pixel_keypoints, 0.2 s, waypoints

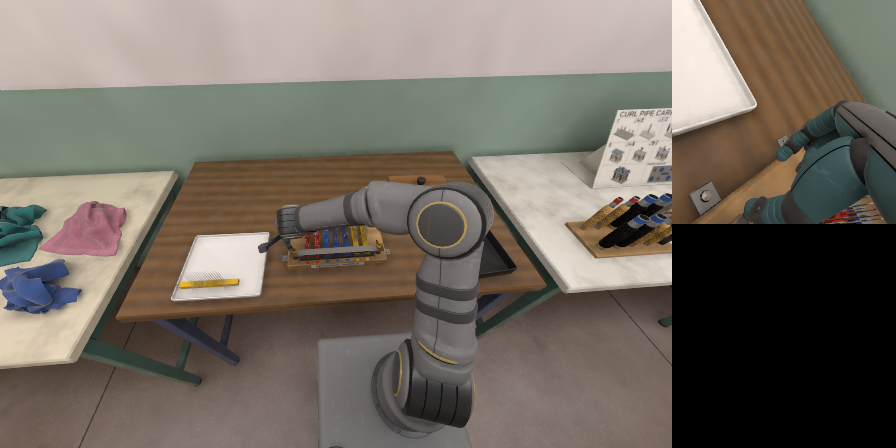R -148 47 709, 0 64 76, -42 -69 59, 26, tips 14 12 105, 13 63 105, 5 37 62. Base. Head -4 50. Camera 636, 0 -64 -76

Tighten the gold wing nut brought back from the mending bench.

R450478508459526511455513504t498505500m500500500 B500500500 E500500
